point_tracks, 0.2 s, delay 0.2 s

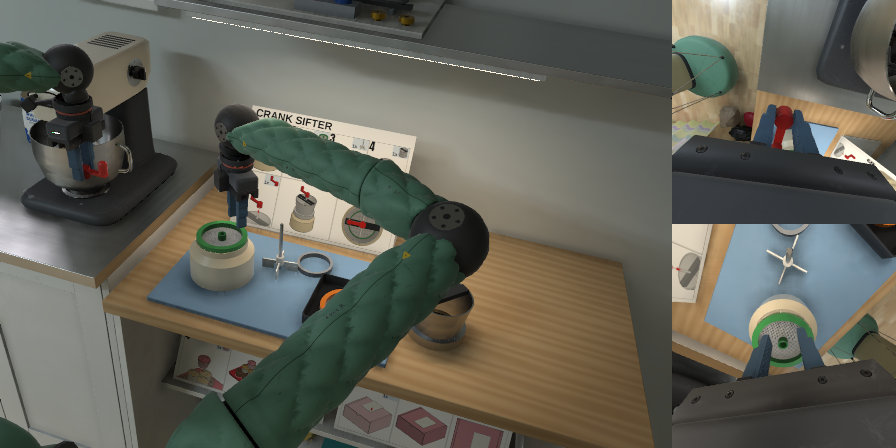R -210 -16 1284, -9 83 55, 49 52 -70, 36. L -502 -106 1201, -9 83 55, 28 -51 81, 23. Camera 872, 9 -83 -55
0: (236.5, 165.7, 1.217)
1: (231.4, 208.8, 1.303)
2: (241.3, 222.2, 1.264)
10: (73.8, 113.7, 1.135)
11: (89.3, 165.1, 1.218)
12: (75.8, 174.6, 1.183)

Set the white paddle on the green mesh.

0: (277.2, 163.5, 1.235)
1: (269.6, 206.1, 1.321)
2: (280.5, 219.3, 1.282)
10: (74.1, 113.5, 1.135)
11: (86.0, 167.4, 1.209)
12: (79.7, 171.8, 1.193)
